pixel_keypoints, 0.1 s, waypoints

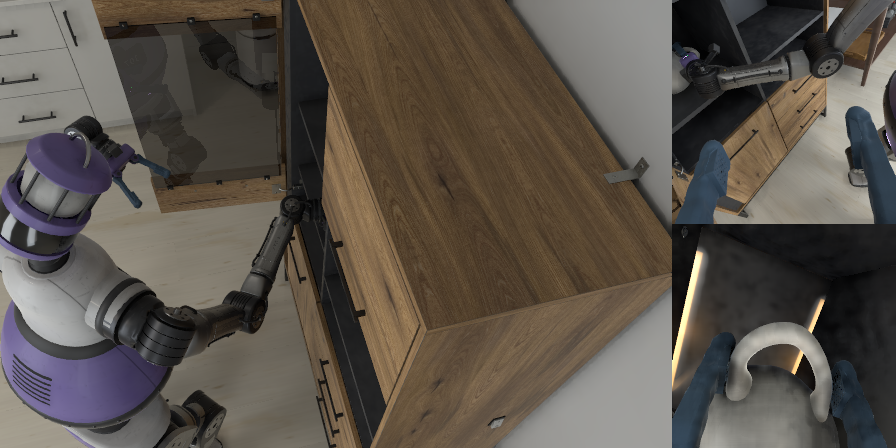R 84 -42 1656, 99 -2 14, -9 64 76, 81. L -469 -92 1483, 75 64 19, -46 70 -55, 100. Camera 1417, 6 -57 -82

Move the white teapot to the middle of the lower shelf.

R492477502535463506531490497 L278398500301469500331422500
